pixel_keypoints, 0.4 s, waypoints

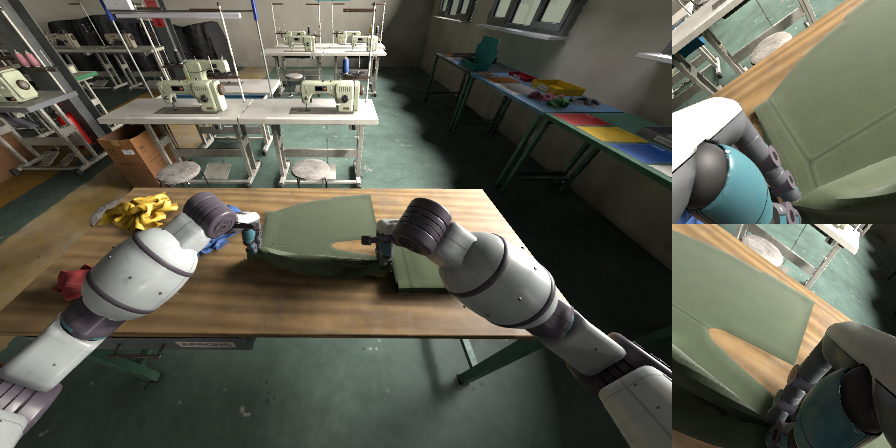R 138 95 649, 1 75 66, 0 -66 75, 0, tips 24 47 153, 31 65 155, 7 59 153. L -271 70 749, -1 75 66, 1 66 -75, 1, tips 21 -43 154, 30 -63 155, 5 -65 154. Base. Head 0 45. Camera 1473, 0 -71 -71

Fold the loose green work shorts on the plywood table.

R550465532546518526545512526t502535484i498476488m500491495 L411471516419516515419513505t505460482i498527487m501512494 B500500500
